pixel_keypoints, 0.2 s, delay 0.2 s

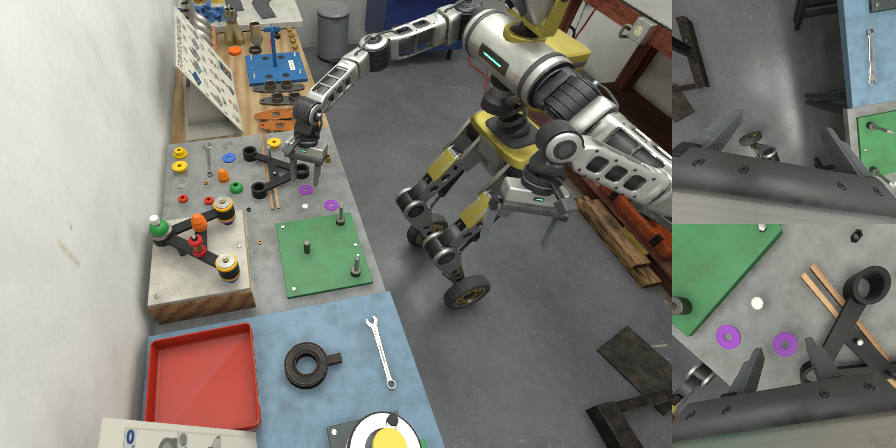R -91 -131 1115, -9 75 65, -95 -25 16, 57. L 363 27 774, -8 80 59, -98 -16 9, 110. Base. Camera 836, 3 -63 -78

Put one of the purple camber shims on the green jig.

R470392526 L700443500
